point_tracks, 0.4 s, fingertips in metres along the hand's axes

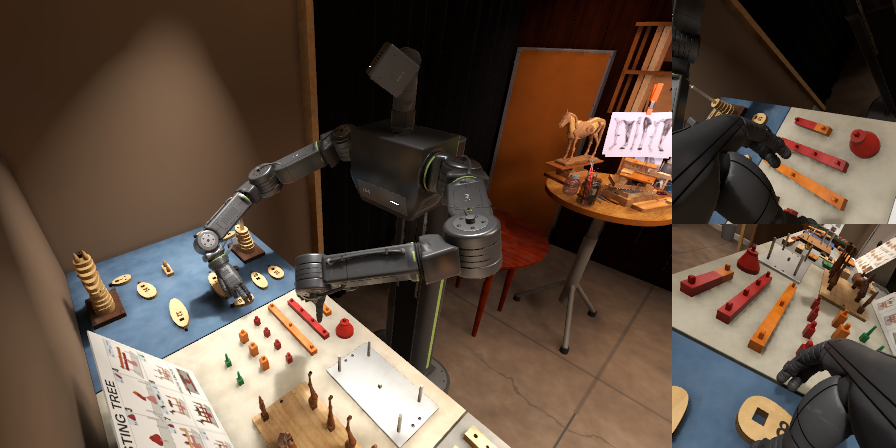R -297 224 1115, 23 76 61, 57 40 -71, 54, tips 13 6 105, 20 73 105, 6 73 105, -8 34 55, -18 33 50. L -44 198 823, 2 86 51, 18 50 -85, 55, tips 13 -5 104, 20 -73 105, 5 -73 105, -8 -34 55, -18 -33 50. Base. Camera 789, -2 -86 -51
0: (227.3, 267.2, 1.041)
1: (238.6, 286.4, 1.141)
2: (247.4, 299.0, 1.088)
3 thumb: (0.013, 0.006, 0.105)
4 index: (0.020, 0.073, 0.105)
5 middle: (0.006, 0.073, 0.105)
6 ring: (-0.008, 0.034, 0.055)
7 little: (-0.018, 0.033, 0.050)
10: (313.6, 265.9, 0.762)
11: (318.6, 317.7, 0.791)
12: (314.4, 295.5, 0.855)
13 thumb: (0.013, -0.005, 0.104)
14 index: (0.020, -0.073, 0.105)
15 middle: (0.005, -0.073, 0.105)
16 ring: (-0.008, -0.034, 0.055)
17 little: (-0.018, -0.033, 0.050)
base: (0.000, 0.000, 0.000)

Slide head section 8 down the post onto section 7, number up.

0: (227.8, 268.8, 1.045)
1: (238.7, 287.8, 1.145)
2: (247.5, 300.6, 1.092)
3 thumb: (0.013, 0.007, 0.105)
6 ring: (-0.008, 0.034, 0.054)
7 little: (-0.018, 0.033, 0.049)
10: (313.7, 265.6, 0.763)
11: (318.8, 317.5, 0.791)
12: (314.5, 295.2, 0.856)
14 index: (0.020, -0.072, 0.105)
